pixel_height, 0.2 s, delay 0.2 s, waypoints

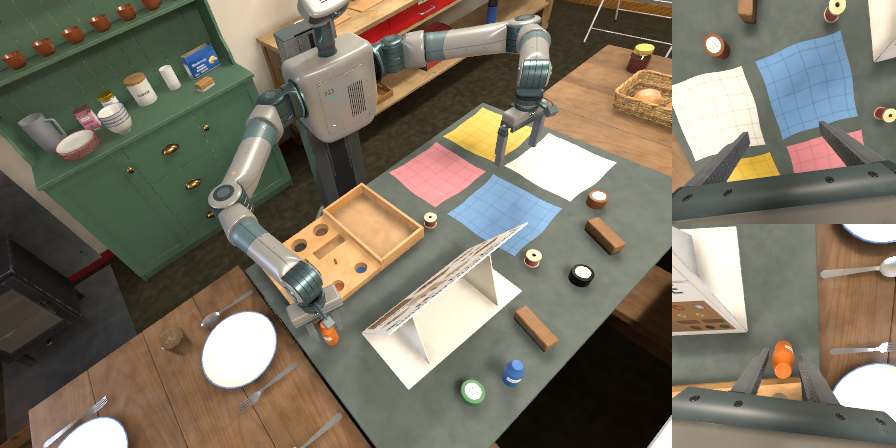R -205 927 425, 0 100 0, -91 0 -41, 54. L 411 821 911, 0 100 0, -87 0 -49, 128. Base. Camera 985, -15 75 65, 98 19 0

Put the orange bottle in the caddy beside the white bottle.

R326329057500499501492 L515151163500500500500
